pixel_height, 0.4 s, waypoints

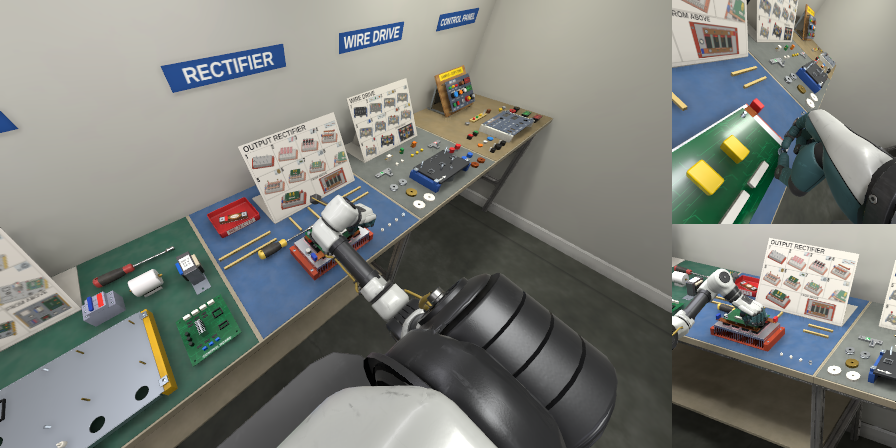R 70 616 535, 5 100 8, 59 -9 80, 0, tips 16 35 106, 19 55 108, 6 44 68, -10 41 60, -21 40 55. Base. Head -40 48. Camera 699, 0 74 67, 100 0 0

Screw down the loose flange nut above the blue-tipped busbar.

R356228083499507499500t502504499i501495497m500500502r500500501l500500501 B500500500
